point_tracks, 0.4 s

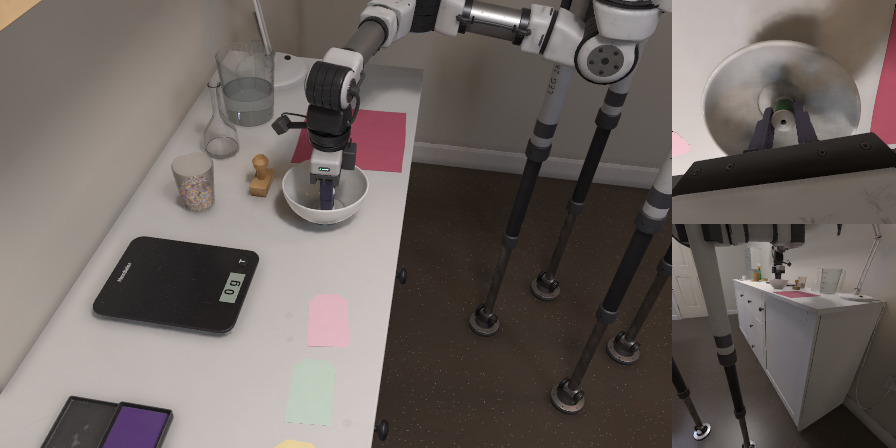R -14 -46 1084, -2 74 68, 12 -67 73, 26. Camera 1575, 2 -74 -67
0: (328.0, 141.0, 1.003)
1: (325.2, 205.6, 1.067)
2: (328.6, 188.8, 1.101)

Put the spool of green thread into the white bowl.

0: (328.4, 141.3, 1.004)
1: (324.7, 209.7, 1.060)
2: (329.5, 185.8, 1.109)
